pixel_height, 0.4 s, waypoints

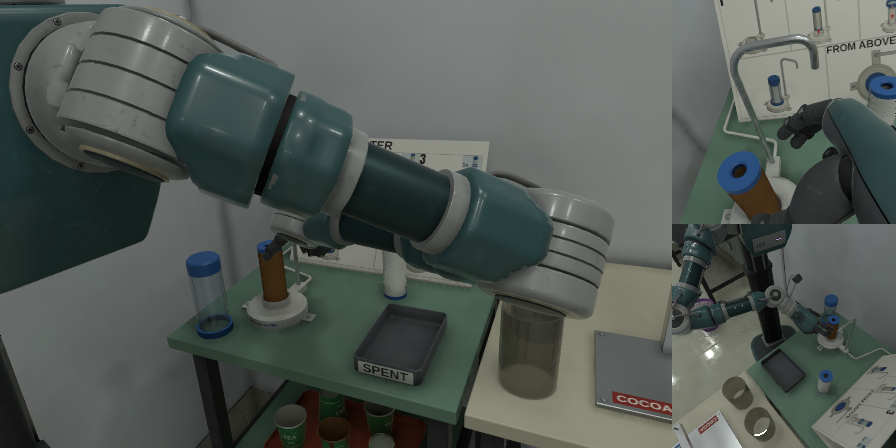R -109 344 791, -56 68 48, 65 0 76, 72, tips 15 3 124, 24 91 125, 6 91 125, -10 41 66, -22 40 59. Camera 499, -3 37 93, 100 7 0

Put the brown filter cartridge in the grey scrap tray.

R277255126500500500486t500509500i499494500m500494500r500500500l500500500
